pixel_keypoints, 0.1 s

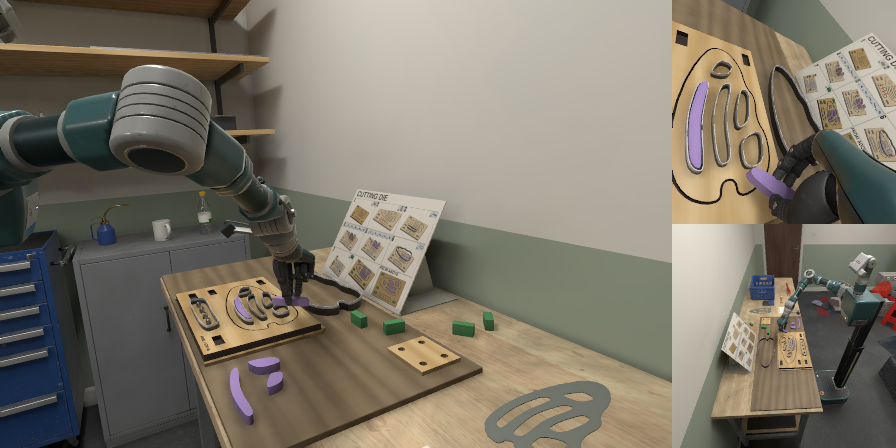R -99 157 896, 6 98 17, 22 -18 96, 13, tips 15 33 124, 23 61 125, 6 61 125, -10 42 56, -22 42 51. Base. Camera 416, -5 -98 -19

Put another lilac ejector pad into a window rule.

R444524526447604534451599518t501515495i500492498m500493497r500500500l500500500 B500500500
